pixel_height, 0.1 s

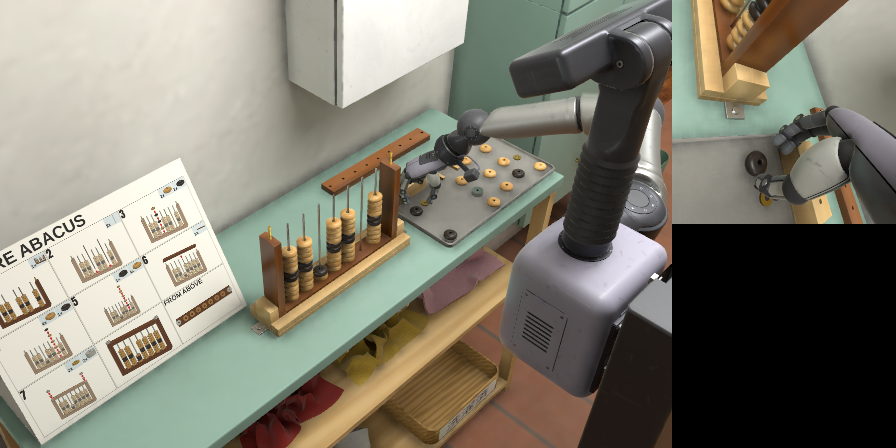R 168 1042 1253, 0 100 0, -99 0 10, 33, tips 12 16 104, 20 62 106, 5 62 105, -8 34 55. Base. Camera 1086, 0 66 75, 100 0 0

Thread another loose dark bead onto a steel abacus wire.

R416204028500500500499t500500500i500500500m500499500r500500500 B500500500
